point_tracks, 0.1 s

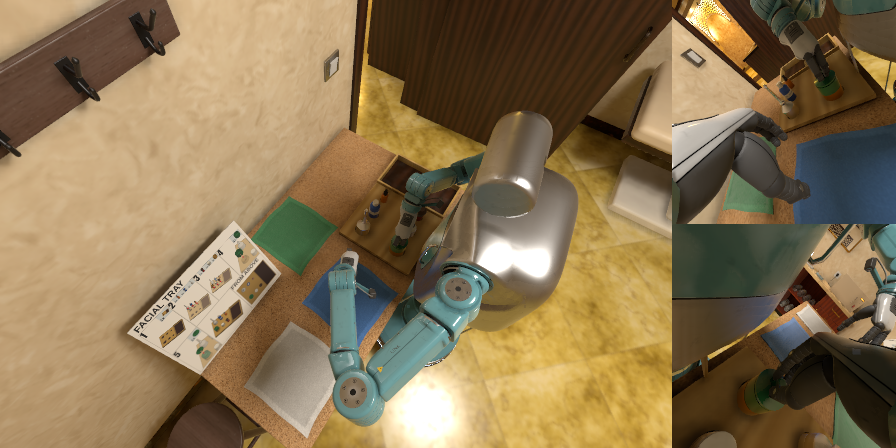R 235 56 1229, -1 46 89, -45 79 -42, 8, tips 15 33 124, 22 55 125, 4 56 125. L 44 156 1116, -2 46 89, -15 88 -46, 70, tips 15 -4 125, 21 -89 126, 4 -90 125. Base. Camera 1223, 1 -46 -89
0: (406.9, 223.1, 1.123)
1: (401.8, 235.4, 1.235)
2: (399.0, 241.6, 1.223)
3: (0.015, 0.033, 0.124)
4: (0.022, 0.055, 0.125)
5: (0.004, 0.056, 0.125)
10: (350.6, 257.1, 1.009)
11: (346.6, 284.0, 1.095)
12: (350.2, 258.0, 1.136)
13: (0.015, -0.004, 0.125)
14: (0.021, -0.089, 0.126)
15: (0.004, -0.090, 0.125)
base: (0.000, 0.000, 0.000)

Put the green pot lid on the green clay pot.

0: (406.7, 223.5, 1.126)
1: (401.2, 236.6, 1.236)
2: (399.2, 241.1, 1.228)
3: (0.016, 0.041, 0.122)
4: (0.021, 0.051, 0.123)
5: (0.004, 0.052, 0.123)
10: (350.6, 257.0, 1.009)
11: (346.6, 284.0, 1.095)
12: (350.1, 258.0, 1.137)
13: (0.015, -0.005, 0.124)
14: (0.021, -0.090, 0.126)
